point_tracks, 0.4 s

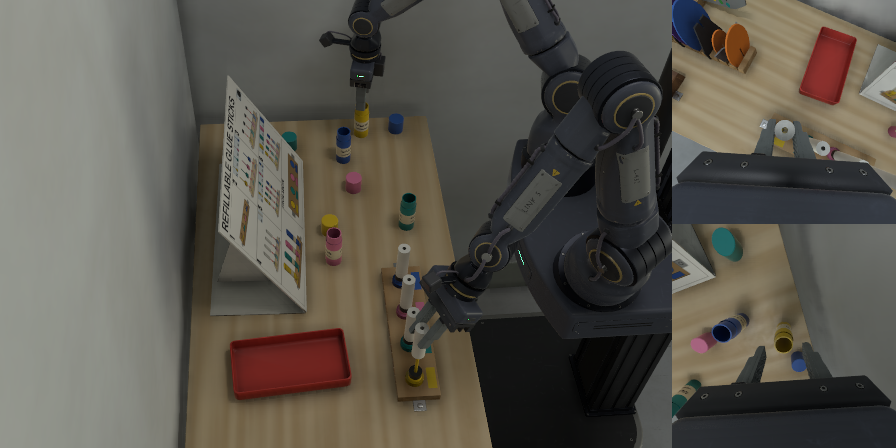R 61 -292 1960, -1 64 77, 17 -75 63, 52. L 148 193 1488, -47 71 53, -41 -70 58, 23. Base. Camera 1430, 1 -64 -77
0: (363.7, 54.0, 1.868)
1: (359.3, 105.9, 1.937)
2: (364.1, 85.3, 1.983)
10: (457.6, 287.7, 1.424)
11: (414.6, 324.3, 1.500)
12: (426.1, 343.5, 1.475)
base: (0.000, 0.000, 0.000)

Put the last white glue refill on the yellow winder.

0: (363.6, 56.5, 1.873)
1: (359.2, 108.2, 1.942)
2: (364.1, 87.6, 1.988)
10: (456.8, 293.2, 1.435)
11: (417.1, 334.4, 1.504)
12: (422.4, 343.3, 1.493)
base: (0.000, 0.000, 0.001)
